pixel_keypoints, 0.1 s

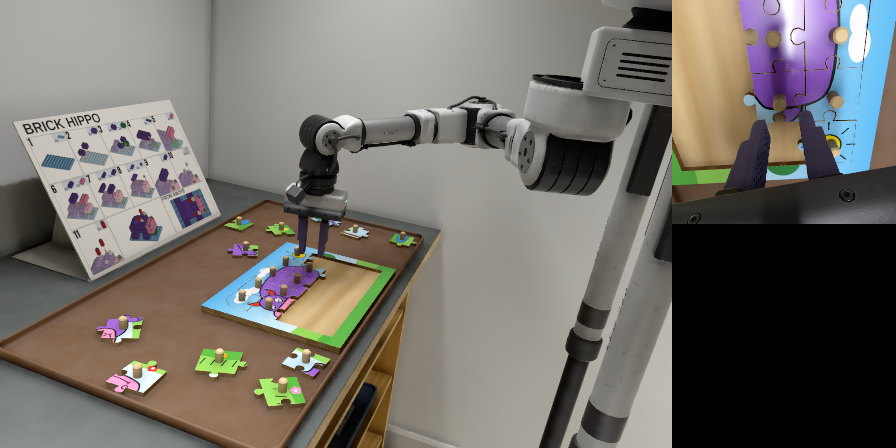R -47 48 1054, -10 93 36, -97 -17 16, 27. Base. Camera 482, 10 -93 -35

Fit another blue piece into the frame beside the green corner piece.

R483438537 B500500500
